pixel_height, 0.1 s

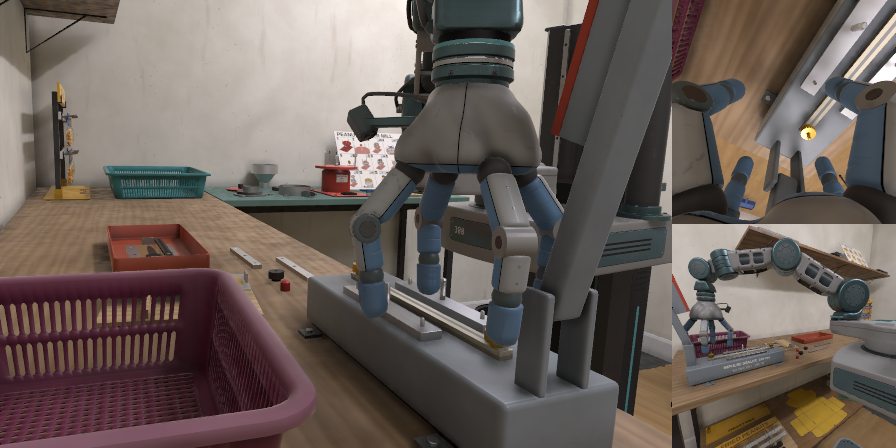R 101 117 421, 0 100 -5, 98 0 18, 119, tips 0 -68 157, 71 0 158, 0 70 158, -70 0 158. Camera 230, 1 15 99, 100 -3 0

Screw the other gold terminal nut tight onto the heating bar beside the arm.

R465287117500510495478t500513500i488500500m500488500r511500500
